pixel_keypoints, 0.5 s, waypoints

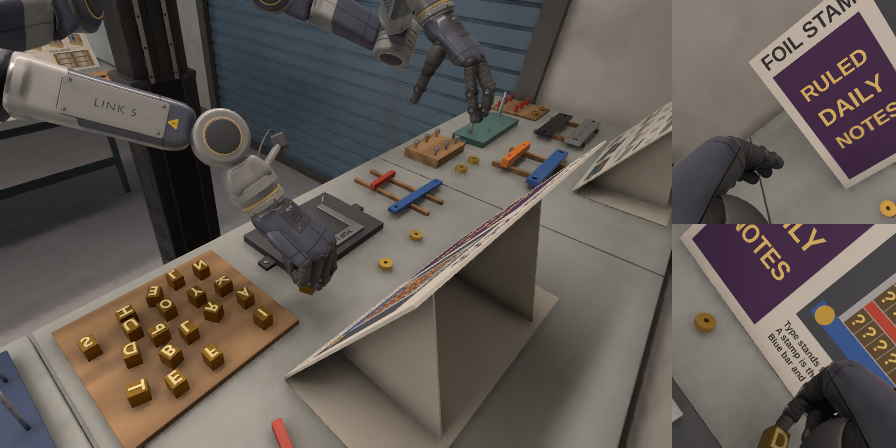R -42 83 575, -5 81 59, 93 25 -27, 8, tips 15 30 124, 15 63 124, 6 44 68, -10 40 61, -21 40 54. L 187 -203 660, -5 81 59, -75 -42 51, 96, tips 15 12 123, 21 -106 124, 4 -106 125, -13 -107 122, -28 -104 102. Base. Camera 1305, 5 -81 -59

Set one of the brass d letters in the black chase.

R481441524472542511485541530t501507498i501494498m500500497r500501496l500501498 L624208500578310500638337500 B500500500
